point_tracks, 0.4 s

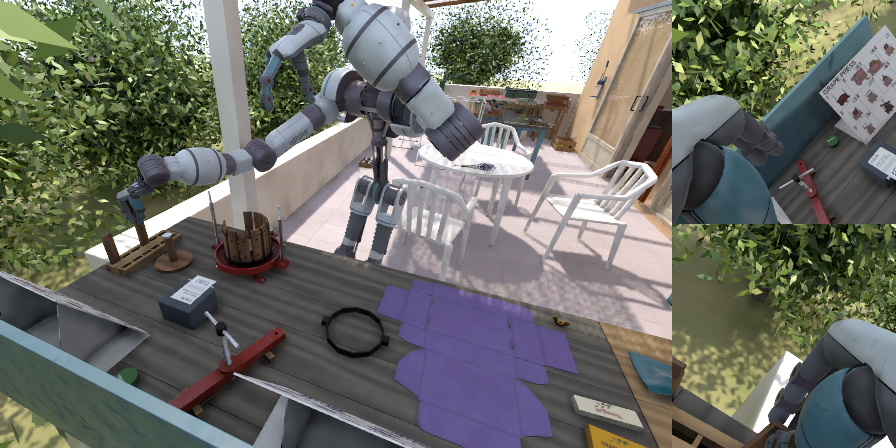R -770 -18 1182, -11 85 51, -94 -26 23, 6, tips 22 42 153, 30 68 155, 5 68 155. L -114 -305 751, -4 87 49, 67 -35 66, 119, tips 21 14 152, 30 -130 154, 6 -130 154. Base. Camera 743, 4 -87 -49
0: (128.2, 190.2, 1.121)
1: (138.0, 219.2, 1.179)
2: (132.8, 217.5, 1.185)
3: (0.022, 0.042, 0.153)
4: (0.030, 0.068, 0.155)
5: (0.005, 0.068, 0.155)
10: (286.5, 41.5, 0.692)
11: (309.0, 96.3, 0.797)
12: (265.5, 100.8, 0.705)
13: (0.021, 0.014, 0.152)
14: (0.030, -0.130, 0.154)
15: (0.006, -0.130, 0.154)
base: (0.000, 0.000, 0.000)

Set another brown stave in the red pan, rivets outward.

0: (125.8, 182.4, 1.106)
1: (135.3, 212.1, 1.165)
2: (131.1, 210.8, 1.169)
3: (0.024, 0.059, 0.148)
4: (0.030, 0.059, 0.151)
5: (0.007, 0.062, 0.152)
10: (286.4, 41.5, 0.692)
11: (309.0, 96.2, 0.797)
12: (265.4, 100.7, 0.705)
